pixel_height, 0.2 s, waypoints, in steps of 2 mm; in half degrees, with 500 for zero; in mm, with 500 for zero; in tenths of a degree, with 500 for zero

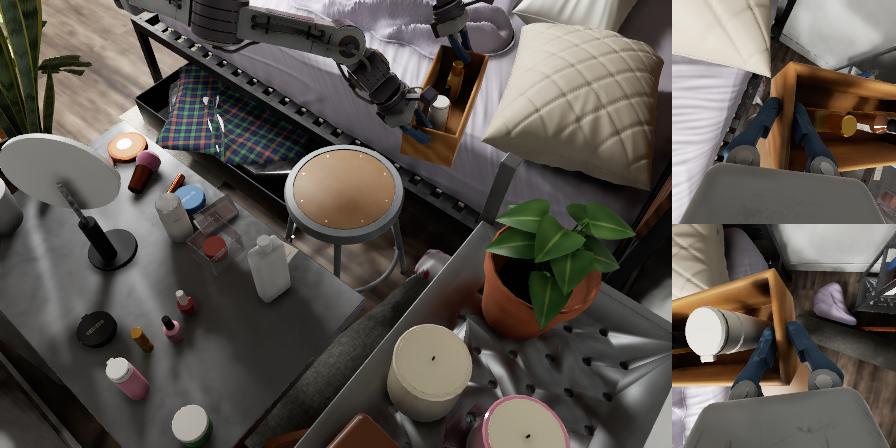R 168 734 723, 64 76 -12, -30 11 -95, 7. L 284 735 961, 46 79 -41, -49 -16 -86, 8. Base. Camera 1652, -1 82 57, 100 1 0

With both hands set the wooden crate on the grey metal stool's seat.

R401136444500498500493 L444060444500499501492 B500500500
